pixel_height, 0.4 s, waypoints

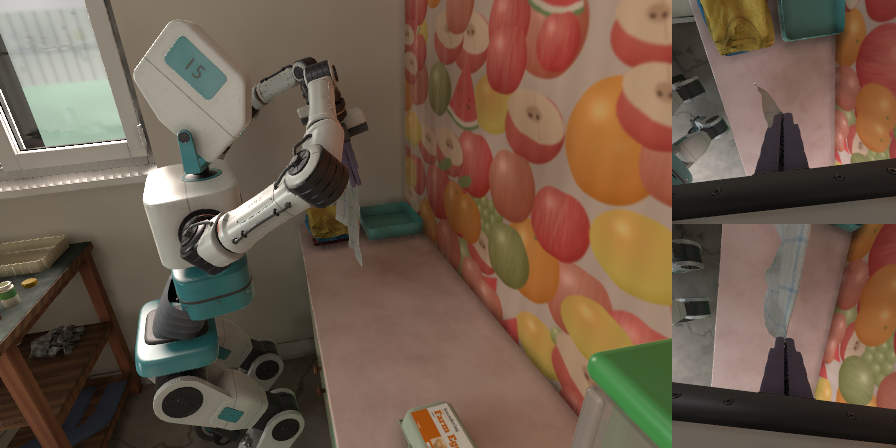R 23 320 927, 24 96 14, 95 -26 17, 2. L -22 320 1186, 27 96 -6, 95 -26 17, 2. Base. Camera 701, -3 43 90, 100 8 0

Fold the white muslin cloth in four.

R354180381500500500498 L336153381500500500503 B500500500
